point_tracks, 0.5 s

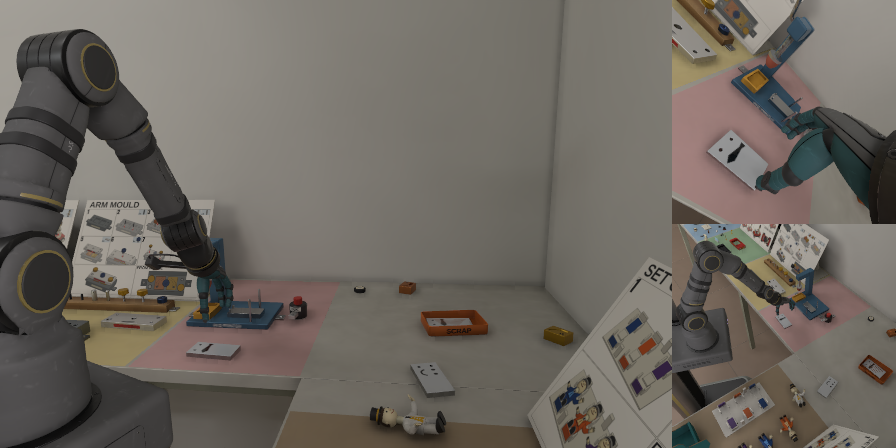R -249 175 927, 4 98 19, 22 -19 96, 67, tips 12 -1 104, 18 79 105, 3 79 105. Base. Camera 443, -2 -98 -19
0: (209.3, 251.5, 0.904)
1: (203.9, 316.1, 0.885)
2: (224.0, 300.4, 0.969)
3: (0.012, -0.001, 0.104)
4: (0.018, 0.079, 0.105)
5: (0.003, 0.079, 0.105)
base: (0.000, 0.000, 0.000)

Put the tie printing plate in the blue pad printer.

0: (207.0, 266.2, 0.912)
1: (201.1, 330.5, 0.893)
2: (221.3, 313.7, 0.976)
3: (0.012, 0.000, 0.104)
4: (0.018, 0.080, 0.105)
